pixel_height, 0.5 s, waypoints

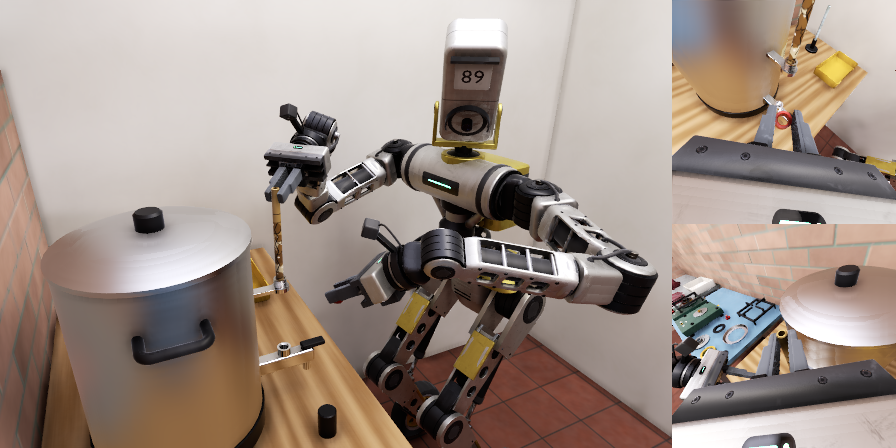R -103 278 774, -33 34 -88, -94 -1 35, 13. L 1 436 713, -74 55 39, 47 0 88, 22. Base. Camera 702, 0 40 92, 100 0 0

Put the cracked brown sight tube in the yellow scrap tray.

R280163456522493499496 L337291266500500500495 B499500500
